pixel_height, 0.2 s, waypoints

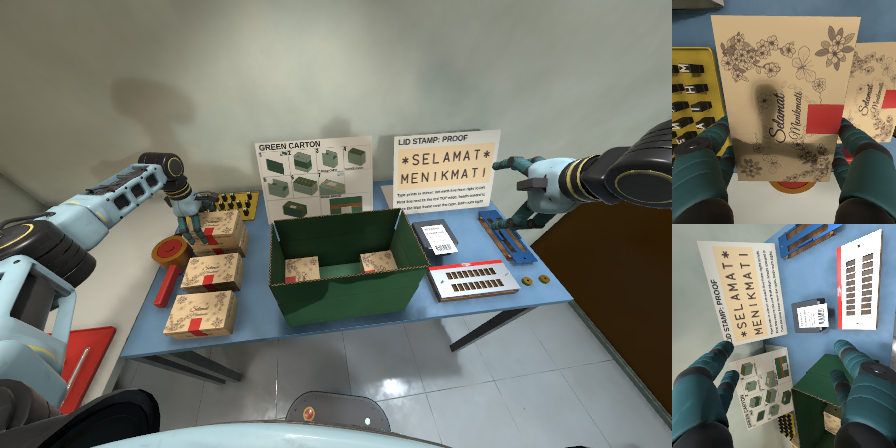R 340 298 334, 3 77 64, -4 64 -76, 104, tips 18 -60 131, 19 60 131, -19 60 131, -19 -60 131. L -422 539 463, 0 100 0, 10 0 -100, 99, tips 18 57 132, 19 -58 132, -19 -58 132, -19 57 132. Base. Head 6 49. Camera 670, 0 75 66, 100 0 0

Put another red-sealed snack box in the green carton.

R507195372500500500499i500500501m500500501r500500500 L202225130500500500480t500479503i500533502m500533502r500467501 B500500500 E501500
